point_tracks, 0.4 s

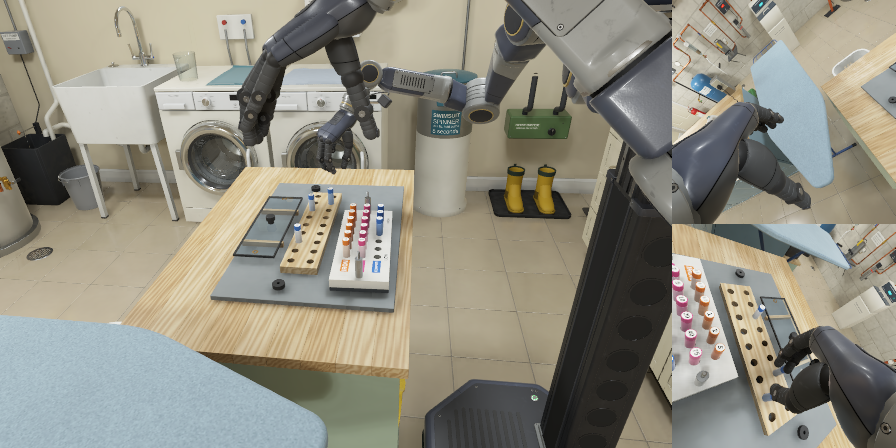R 4 -148 1185, 5 86 50, -83 31 -46, 21, tips 15 28 124, 24 65 125, 6 65 125, -10 40 66, -21 39 60. L -23 -100 480, 5 86 51, 99 3 -15, 96, tips 15 12 123, 21 -106 124, 4 -106 125, -13 -107 122, -28 -104 102. Base. Camera 627, -5 -86 -50
0: (334.3, 119.7, 1.125)
1: (343.2, 163.3, 1.195)
2: (329.8, 167.4, 1.176)
3: (0.015, 0.028, 0.124)
4: (0.024, 0.065, 0.125)
5: (0.006, 0.065, 0.125)
6: (-0.010, 0.040, 0.066)
7: (-0.021, 0.039, 0.060)
10: (302.8, -0.6, 0.419)
11: (368.4, 127.1, 0.471)
12: (259.0, 127.1, 0.489)
13: (0.015, 0.012, 0.123)
14: (0.021, -0.106, 0.124)
15: (0.004, -0.106, 0.125)
16: (-0.013, -0.107, 0.122)
17: (-0.028, -0.104, 0.102)
base: (0.000, 0.000, 0.000)

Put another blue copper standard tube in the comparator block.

0: (327.0, 137.1, 1.186)
1: (336.1, 177.7, 1.254)
2: (322.8, 181.6, 1.237)
10: (302.7, -0.6, 0.420)
11: (368.2, 126.9, 0.472)
12: (258.9, 126.9, 0.489)
